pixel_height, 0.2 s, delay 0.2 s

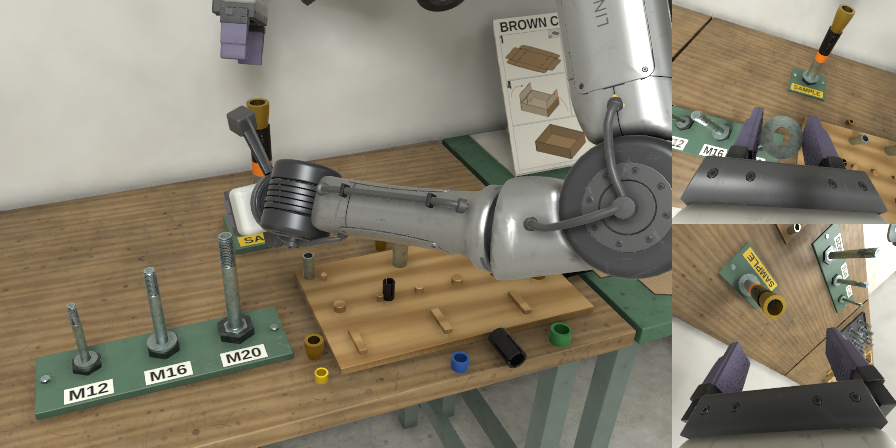R -149 371 1057, -9 91 -41, -11 -41 -90, 94. L -104 455 744, -38 50 78, 90 0 44, 49. Base. Camera 672, 0 55 84, 100 1 0

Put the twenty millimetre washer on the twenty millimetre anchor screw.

R241053301 L221214204500500500491 B500500500
